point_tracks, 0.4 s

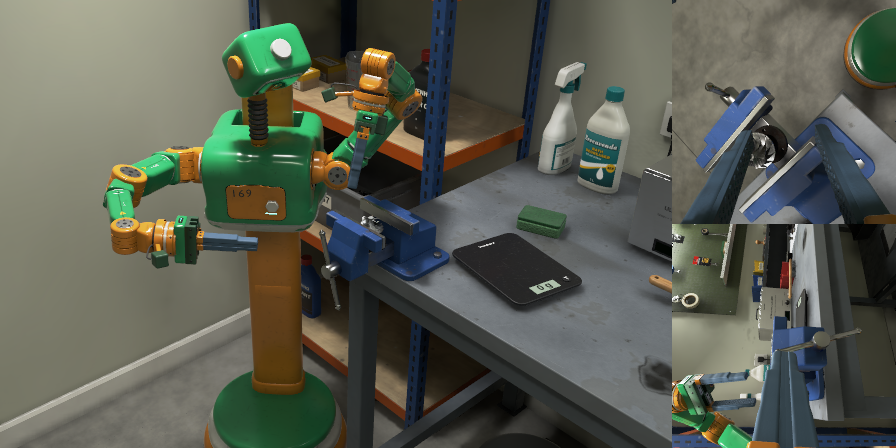R -155 37 1426, 100 7 5, -8 86 51, 0. L 34 -89 1538, -20 95 24, 2 -24 97, 56. Camera 1765, 1 -87 -50
0: (184.4, 239.0, 1.421)
1: (250.4, 238.5, 1.421)
2: (250.1, 247.8, 1.431)
10: (365.1, 118.4, 1.510)
11: (352.1, 174.5, 1.575)
12: (352.2, 181.6, 1.501)

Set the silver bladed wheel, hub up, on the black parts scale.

0: (184.6, 239.1, 1.420)
1: (250.6, 238.7, 1.421)
2: (250.4, 247.9, 1.431)
10: (389.2, 130.7, 1.483)
11: (357.4, 184.0, 1.533)
12: (378.9, 195.5, 1.473)
